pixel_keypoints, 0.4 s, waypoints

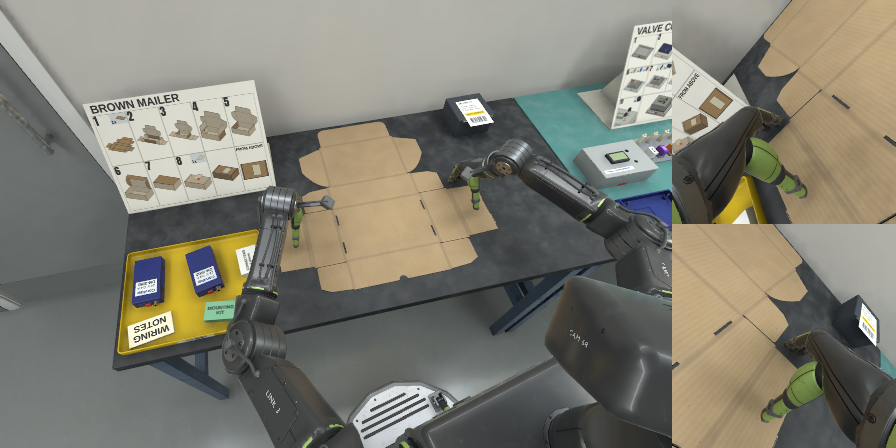R 362 -90 1032, 7 65 75, -35 -69 63, 96, tips 15 -12 123, 21 106 124, 4 106 125, -13 107 122, -28 104 102. L -108 6 980, 1 66 75, 7 75 -66, 96, tips 15 12 123, 21 -106 124, 4 -106 125, -13 -107 122, -28 -104 102. Base. Camera 848, -1 -54 -84

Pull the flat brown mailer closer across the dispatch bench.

R635403503t500500500i500500500m500500500r500500500 L455455503t500500500i500500500m500500500 B500500500
